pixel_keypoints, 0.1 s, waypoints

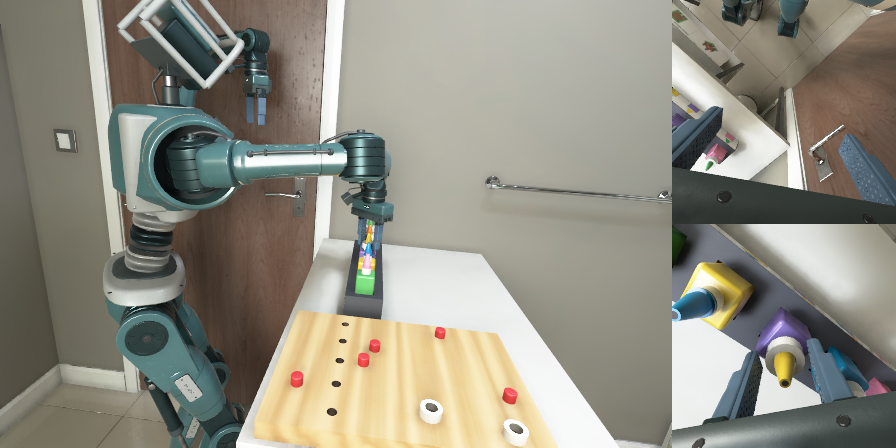R 91 52 1050, -7 95 30, -70 -26 67, 43. L -236 -305 1105, -7 95 29, -45 -29 84, 110. Base. Camera 479, 7 -95 -29

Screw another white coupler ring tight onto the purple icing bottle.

R536464500537529507526522494 L419278500413342500425345500 B500500500
